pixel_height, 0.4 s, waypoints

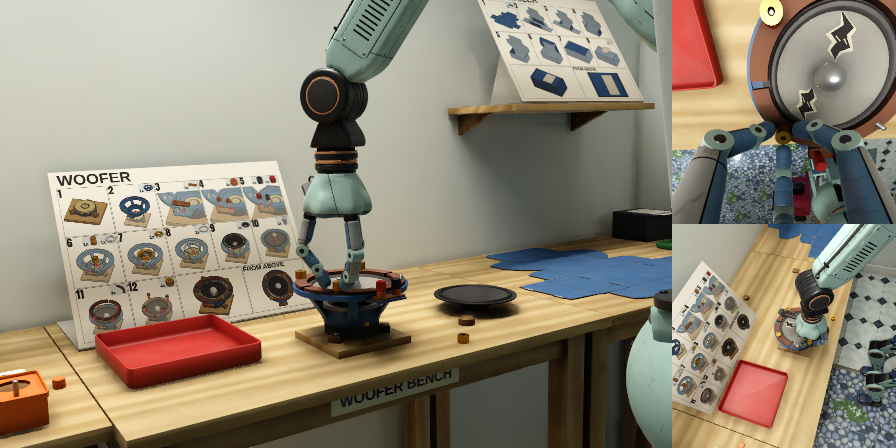R -1 206 942, 0 100 0, 100 0 -4, 22, tips 0 -19 147, 17 10 146, -16 9 146. Base. Camera 321, 0 14 99, 100 3 0

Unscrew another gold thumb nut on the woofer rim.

R338277116500501500495t500505500i496498500m504498500 B500500500
